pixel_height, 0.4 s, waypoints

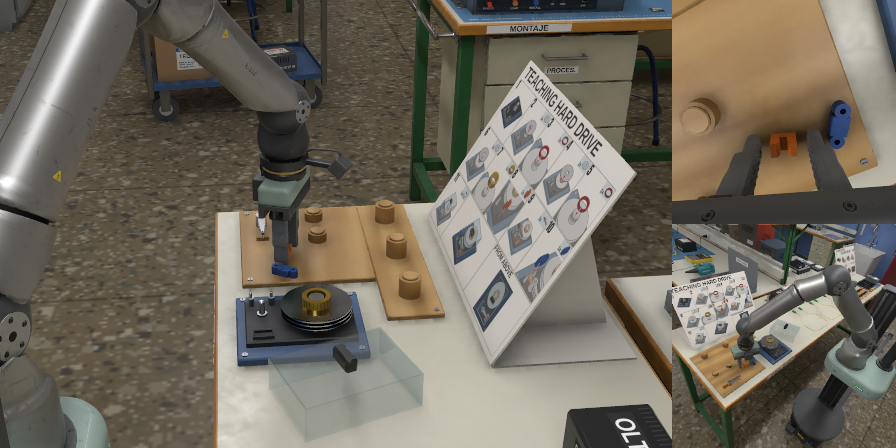R -73 692 1257, 0 100 0, -24 0 -97, 40. Camera 712, 0 46 89, 100 0 0

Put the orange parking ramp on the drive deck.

R285245020500500500474
